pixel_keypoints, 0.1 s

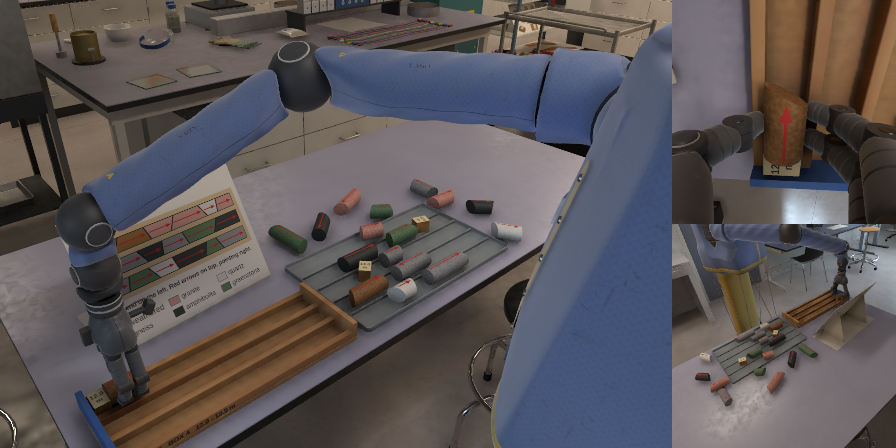R -399 298 1079, -1 86 51, 64 40 -65, 36, tips 0 -29 176, 15 29 178, -15 30 178. Base. Camera 857, 0 -86 -51

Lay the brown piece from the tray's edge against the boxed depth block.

R277662499284724495293743504t500508498i500493498m500494499 B500500500
